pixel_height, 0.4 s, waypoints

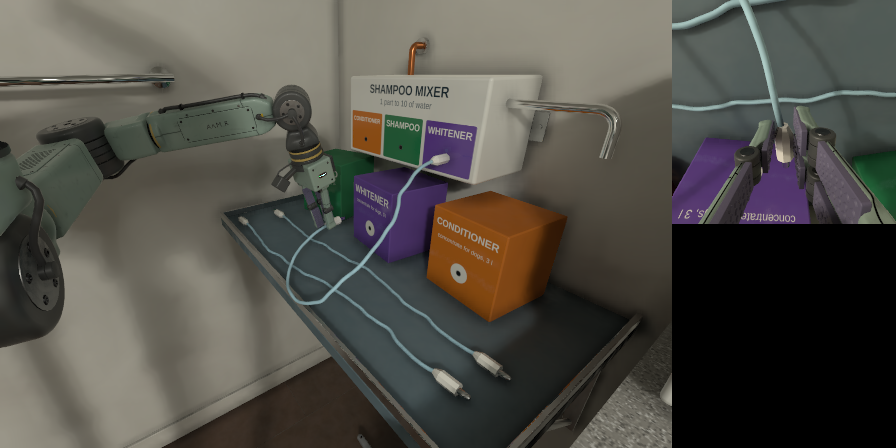R -27 296 655, 21 96 16, -58 -1 82, 17. Base. Camera 382, -1 43 90, 100 2 0

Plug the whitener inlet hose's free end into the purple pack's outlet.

R341229069499514500483 B500500500
